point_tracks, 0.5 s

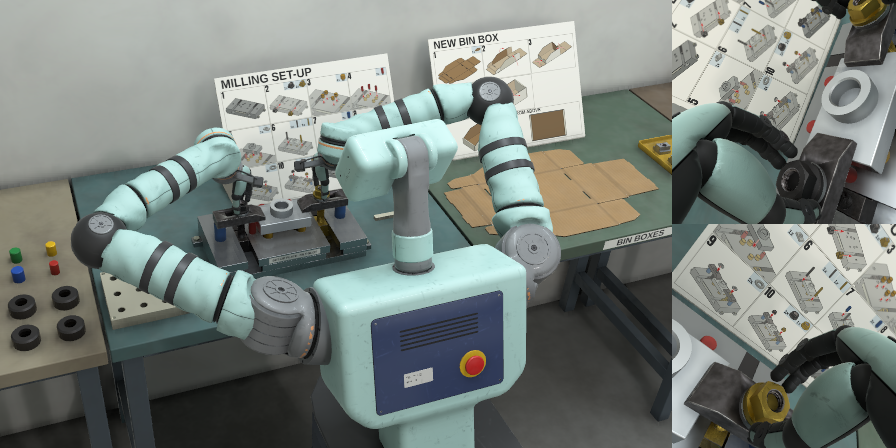R -29 -74 1773, -4 80 61, -18 -60 78, 36, tips 12 15 104, 20 64 105, 6 64 105. L -193 -42 1720, -4 81 59, -18 58 -80, 36, tips 12 -15 104, 20 -63 105, 5 -64 105. Base. Camera 1135, 4 -80 -60
0: (322.6, 138.6, 1.700)
1: (323.2, 195.3, 1.751)
2: (318.9, 180.1, 1.794)
3: (0.012, 0.015, 0.104)
4: (0.020, 0.064, 0.105)
5: (0.006, 0.064, 0.105)
10: (238.4, 152.0, 1.649)
11: (236.1, 210.3, 1.698)
12: (243.7, 194.8, 1.743)
13: (0.012, -0.015, 0.104)
14: (0.020, -0.063, 0.105)
15: (0.005, -0.064, 0.105)
base: (0.000, 0.000, 0.000)

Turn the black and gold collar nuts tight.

0: (323.1, 138.3, 1.702)
1: (330.3, 190.2, 1.768)
2: (311.6, 184.4, 1.781)
3: (0.013, 0.021, 0.104)
4: (0.020, 0.056, 0.105)
5: (0.005, 0.056, 0.105)
10: (237.9, 151.5, 1.650)
11: (247.4, 206.7, 1.709)
12: (232.4, 196.6, 1.735)
13: (0.013, -0.016, 0.104)
14: (0.020, -0.057, 0.105)
15: (0.005, -0.056, 0.105)
